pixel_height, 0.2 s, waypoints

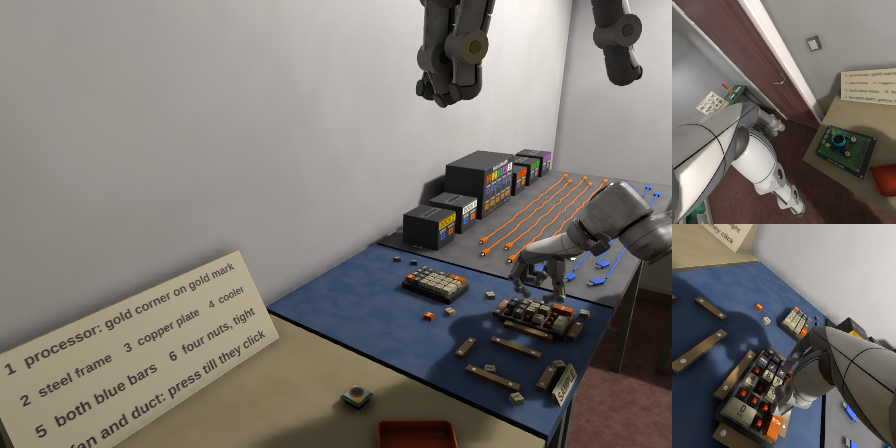R 378 496 827, 0 100 0, -79 0 61, 11, tips 16 31 123, 18 69 124, 7 47 79, -11 43 70. L 114 21 291, 0 100 0, 95 0 32, 104, tips 9 10 133, 25 -112 135, 6 -113 135, -11 -113 131. Base. Camera 542, -2 36 93, 100 4 0

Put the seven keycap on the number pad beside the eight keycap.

R543295050500498500499t501500500m500500500r500500501 L533068521500500500500 B500500500
